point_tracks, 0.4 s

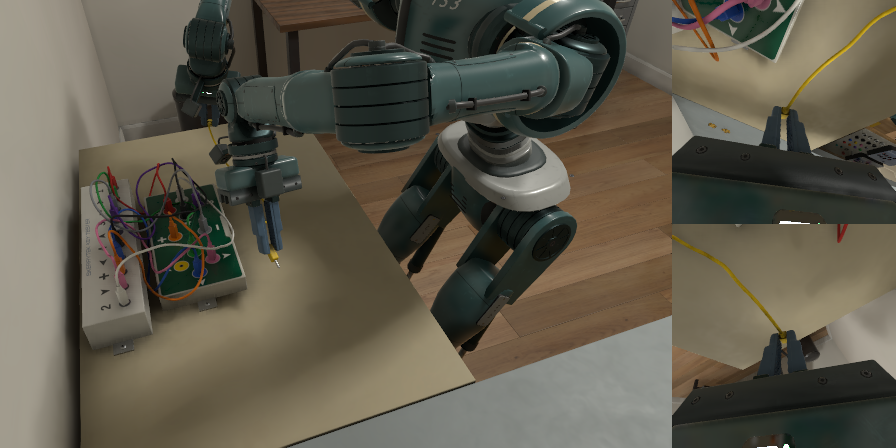R -248 -207 1070, -18 44 88, -98 -8 -16, 10. L -97 29 802, 13 95 27, 83 -25 50, 10. Base. Camera 634, -1 -77 -64
0: (207.3, 76.1, 0.965)
1: (216.6, 118.5, 1.073)
2: (201.1, 116.8, 1.068)
10: (255.0, 162.2, 0.770)
11: (277.8, 239.8, 0.809)
12: (259.7, 245.3, 0.794)
base: (0.000, 0.000, 0.000)

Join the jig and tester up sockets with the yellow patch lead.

0: (185.7, 56.5, 0.904)
1: (191.2, 114.5, 0.994)
2: (180.6, 111.6, 0.994)
10: (240.0, 140.0, 0.729)
11: (250.8, 218.3, 0.789)
12: (239.2, 222.3, 0.777)
